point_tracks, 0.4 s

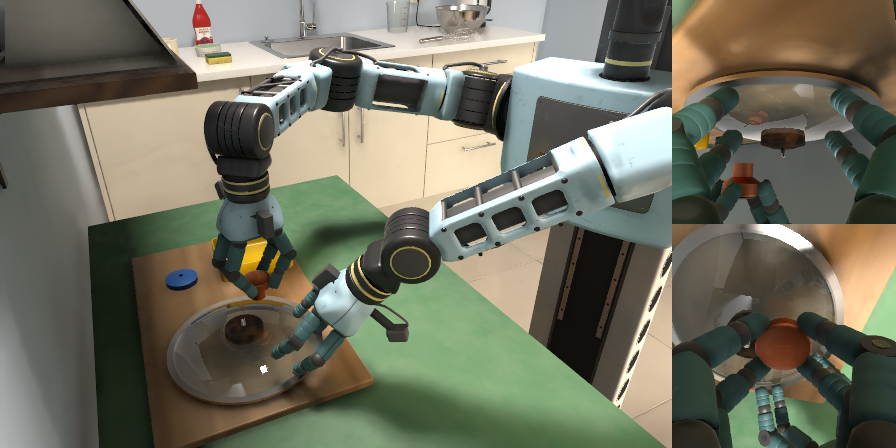R -114 78 712, 1 88 48, 80 -29 52, 18, tips 19 -18 130, 19 17 130, -19 17 130, -19 -18 130. L -48 156 682, -61 60 52, -25 47 -84, 64, tips 18 41 131, 19 -40 131, -19 -42 131, -19 41 131. Base. Camera 512, -2 -88 -48
0: (247.5, 202.5, 0.654)
1: (243.6, 282.5, 0.702)
2: (267.4, 273.1, 0.721)
3: (0.019, -0.018, 0.130)
4: (0.019, 0.017, 0.130)
5: (-0.019, 0.017, 0.130)
6: (-0.019, -0.018, 0.130)
10: (355.0, 290.6, 0.619)
11: (289.8, 358.5, 0.646)
12: (309.1, 317.3, 0.717)
13: (0.018, 0.041, 0.131)
14: (0.019, -0.040, 0.131)
15: (-0.019, -0.042, 0.131)
16: (-0.019, 0.041, 0.131)
base: (0.000, 0.000, 0.000)

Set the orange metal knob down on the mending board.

0: (281.3, 183.5, 0.730)
1: (280.4, 252.5, 0.789)
2: (294.6, 252.3, 0.788)
3: (0.018, -0.003, 0.124)
4: (0.020, -0.007, 0.118)
5: (-0.018, -0.006, 0.119)
6: (-0.018, 0.007, 0.118)
10: (354.5, 295.2, 0.624)
11: (289.5, 363.7, 0.649)
12: (309.5, 320.9, 0.723)
13: (0.019, 0.042, 0.131)
14: (0.019, -0.041, 0.131)
16: (-0.019, 0.042, 0.131)
